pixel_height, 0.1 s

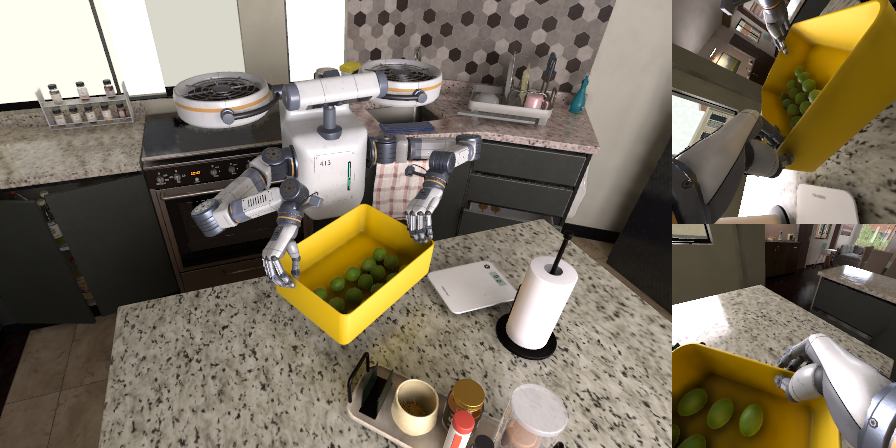R -101 709 729, 33 87 -37, -71 -4 -71, 0, tips 16 41 122, 24 55 125, 4 56 124, -13 56 121, -27 61 108. L 232 705 897, 11 92 -37, 73 18 66, 0, tips 15 -39 124, 20 -52 125, 4 -54 124, -13 -54 121, -27 -52 109. Camera 879, 0 59 81, 100 -1 0

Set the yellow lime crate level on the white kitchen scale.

R314278170503496497500t503527486i496483492m500494497r501496499l500500500 L436234174503497497500t504467484i500518492m500506497r501504498l500499500
